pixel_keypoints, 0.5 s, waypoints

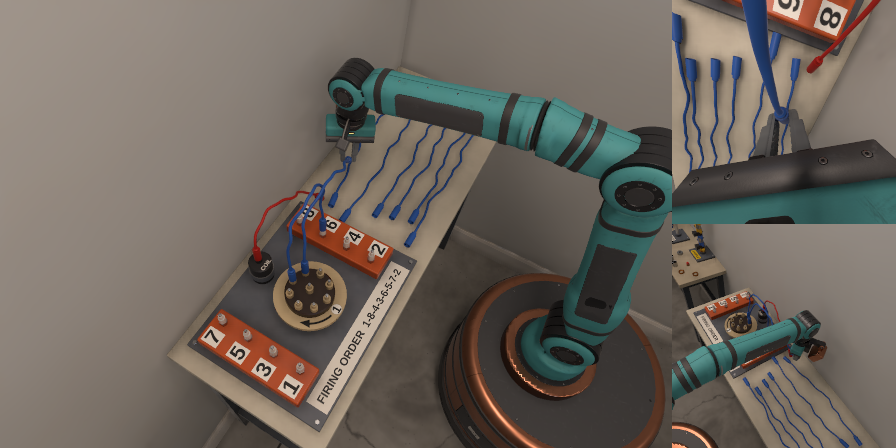R 30 -167 1151, -2 53 85, -100 -2 -2, 16. Camera 1014, 2 -54 -84

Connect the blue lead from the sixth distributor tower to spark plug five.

R491335279492394307484400300
